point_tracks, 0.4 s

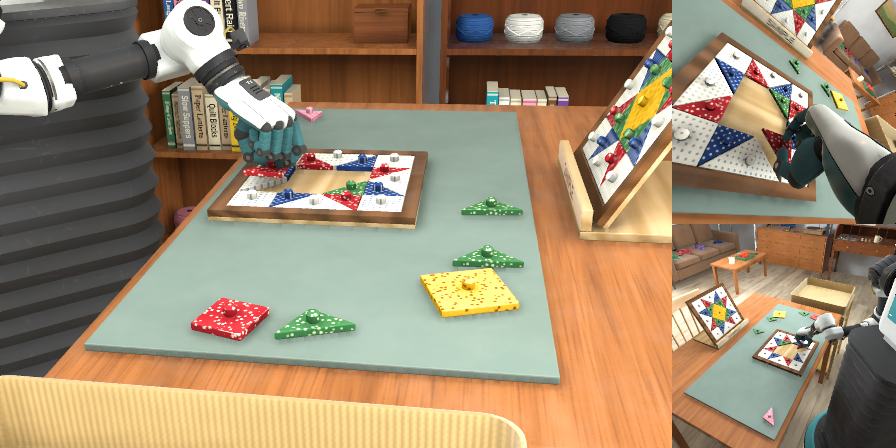R -92 -78 1124, 3 92 39, 93 13 -36, 3, tips 18 33 106, 19 58 108, 6 44 64, -10 42 57, -22 41 52. Base. Camera 414, -3 -92 -39
0: (266.5, 87.1, 1.077)
1: (264.6, 168.4, 1.128)
2: (278.7, 170.0, 1.120)
3: (0.018, 0.033, 0.106)
4: (0.019, 0.058, 0.108)
5: (0.006, 0.044, 0.064)
6: (-0.010, 0.042, 0.057)
7: (-0.022, 0.041, 0.052)
base: (0.000, 0.000, 0.000)

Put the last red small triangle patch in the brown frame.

0: (268.0, 104.3, 1.087)
1: (266.9, 184.1, 1.138)
2: (279.1, 185.6, 1.130)
3: (0.018, 0.035, 0.105)
4: (0.019, 0.053, 0.106)
5: (0.007, 0.044, 0.064)
6: (-0.011, 0.042, 0.057)
7: (-0.021, 0.041, 0.052)
base: (0.000, 0.000, 0.001)
